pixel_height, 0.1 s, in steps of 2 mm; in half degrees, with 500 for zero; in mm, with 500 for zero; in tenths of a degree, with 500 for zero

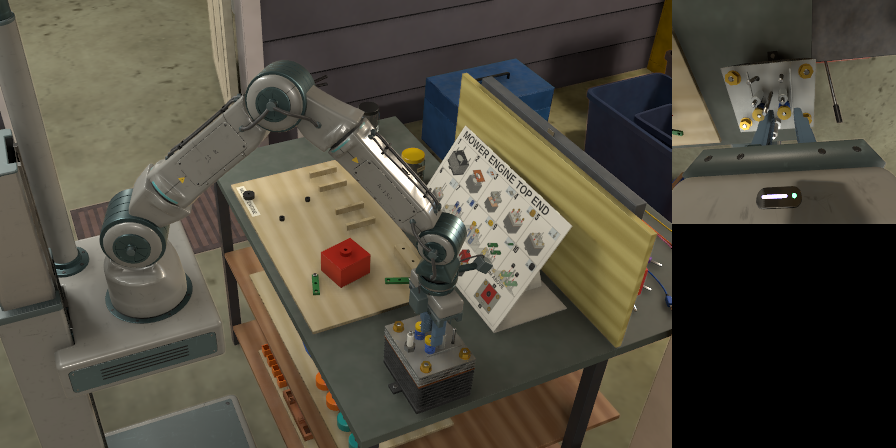R 176 1063 1016, 0 100 0, 40 0 -92, 27. Base. Camera 1926, 0 62 78, 100 0 0

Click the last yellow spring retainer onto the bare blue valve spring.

R431333430500500500500 B500500500
